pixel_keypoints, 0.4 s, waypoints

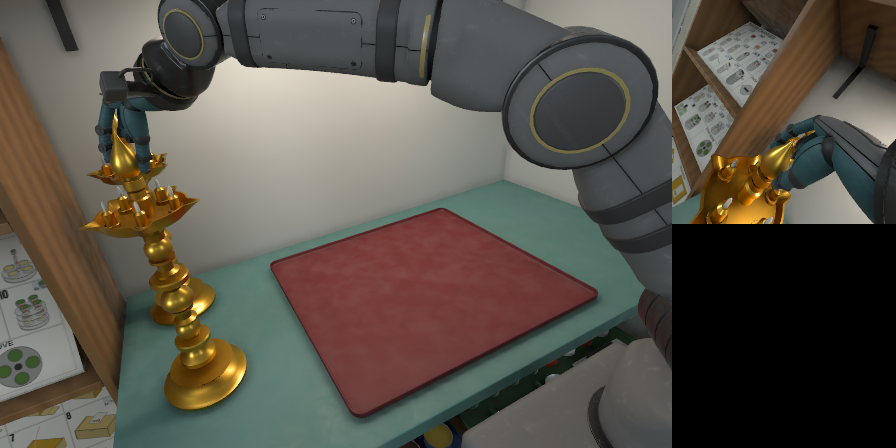R -266 -83 463, -31 82 49, -75 -53 40, 13, tips 0 20 105, 25 53 106, 6 37 59. Base. Camera 1378, -10 -88 -47

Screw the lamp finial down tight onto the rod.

R293255498294408502285395494t515511497i490491496m500500500 B500500500
